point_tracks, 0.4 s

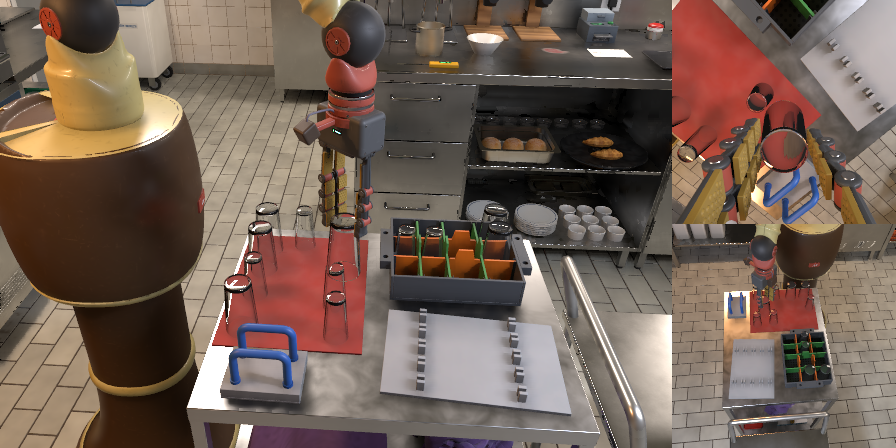R 18 -10 906, -2 84 54, 69 40 -60, 44. Base. Camera 699, 0 -84 -54
0: (348.8, 145.2, 0.842)
1: (332.1, 208.3, 0.925)
2: (361.5, 224.6, 0.887)
base: (0.000, 0.000, 0.000)

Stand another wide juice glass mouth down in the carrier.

0: (432.3, 130.1, 0.869)
1: (410.9, 194.3, 0.949)
2: (439.8, 205.9, 0.918)
